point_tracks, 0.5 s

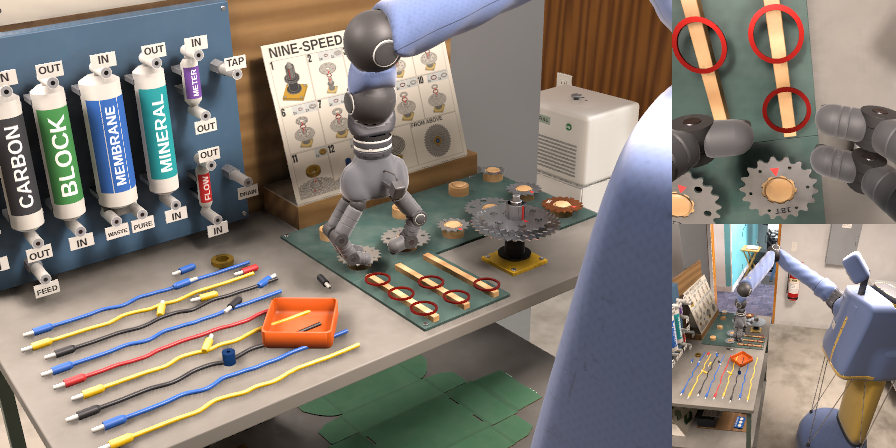R 68 52 1444, 6 91 41, -92 21 -32, 38, tips 0 -31 158, 15 29 160, -15 29 160. Camera 1521, -5 -91 -41
0: (373.8, 186.4, 1.395)
1: (393.1, 251.0, 1.453)
2: (360.7, 258.8, 1.435)
3: (0.000, -0.031, 0.158)
4: (0.015, 0.029, 0.160)
5: (-0.015, 0.029, 0.160)

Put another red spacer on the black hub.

0: (374.3, 194.2, 1.399)
1: (394.0, 258.4, 1.457)
2: (360.1, 266.4, 1.437)
3: (0.000, -0.033, 0.159)
4: (0.015, 0.031, 0.160)
5: (-0.015, 0.031, 0.160)
